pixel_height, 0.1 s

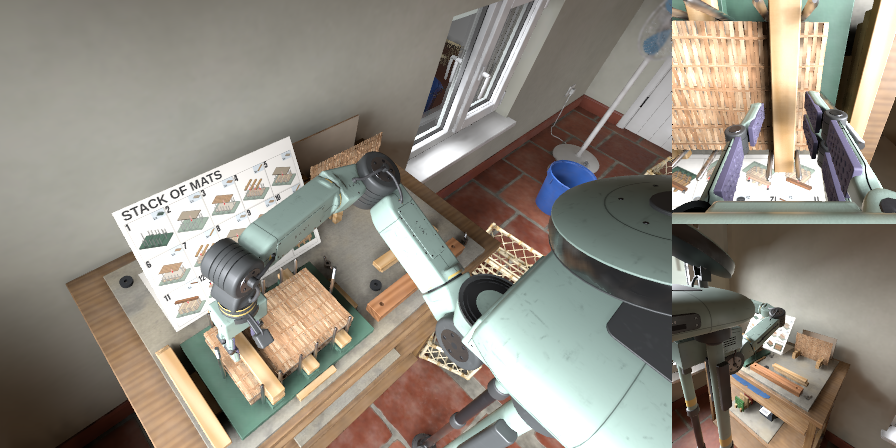R -99 754 336, 0 100 0, -75 0 -67, 42. Base. Camera 891, 8 76 65, 99 -11 0

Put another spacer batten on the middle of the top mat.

R245328167501501500508 B500500500
